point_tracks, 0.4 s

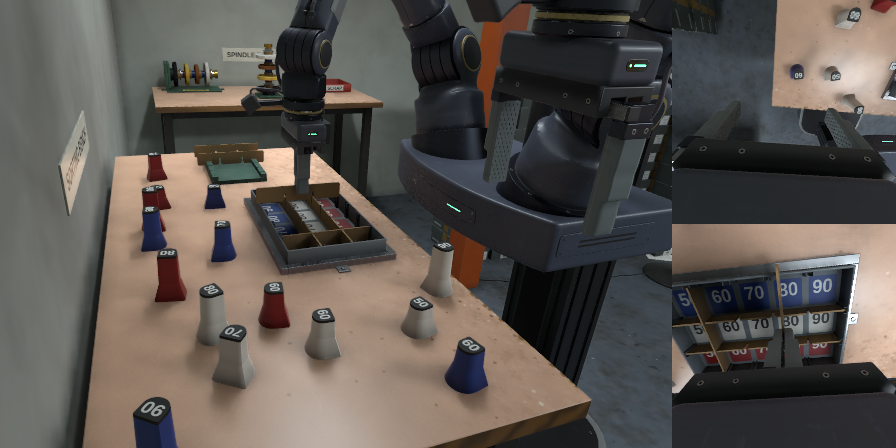R -61 -67 870, -5 91 41, -34 -40 85, 2. L 171 -28 412, -4 91 41, -35 -40 85, 110. Base. Camera 364, 5 -91 -41
0: (302.0, 116.6, 0.820)
1: (302.2, 186.9, 0.861)
2: (298.8, 182.7, 0.879)
10: (575.4, 35.8, 0.363)
11: (491.9, 166.2, 0.467)
12: (603.8, 220.2, 0.357)
base: (0.000, 0.000, 0.000)

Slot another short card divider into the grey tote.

0: (321.3, 124.7, 0.771)
1: (320.6, 198.8, 0.812)
2: (316.8, 194.4, 0.829)
10: (575.6, 36.0, 0.363)
11: (492.0, 166.3, 0.467)
12: (604.0, 220.4, 0.357)
